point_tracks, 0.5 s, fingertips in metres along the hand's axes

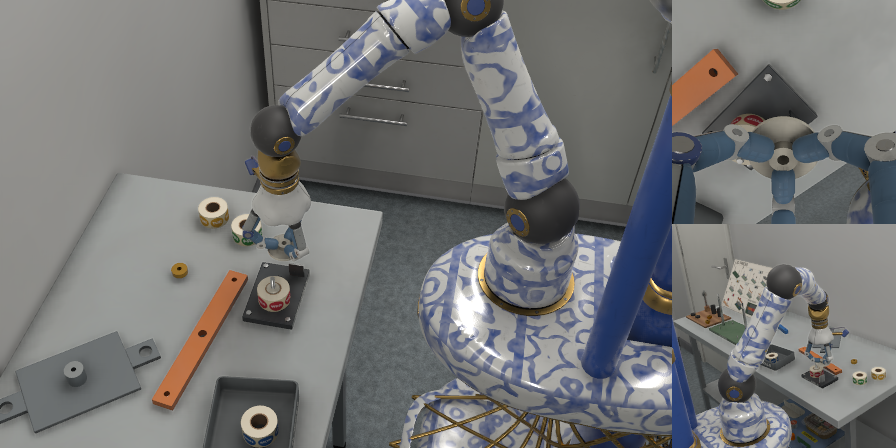R -85 38 1429, 1 68 73, 100 -5 4, 16, tips 0 -17 132, 14 8 132, -14 7 132. Base. Camera 1152, -1 -69 -73
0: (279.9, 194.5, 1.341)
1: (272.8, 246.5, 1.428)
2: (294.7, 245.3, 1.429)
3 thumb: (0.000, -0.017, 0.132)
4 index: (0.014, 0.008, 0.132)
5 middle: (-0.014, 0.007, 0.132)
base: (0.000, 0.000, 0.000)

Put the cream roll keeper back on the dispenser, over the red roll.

0: (267.1, 222.2, 1.320)
1: (264.9, 274.2, 1.405)
2: (278.2, 272.0, 1.408)
3 thumb: (0.000, -0.014, 0.130)
4 index: (0.009, 0.006, 0.130)
5 middle: (-0.009, 0.005, 0.129)
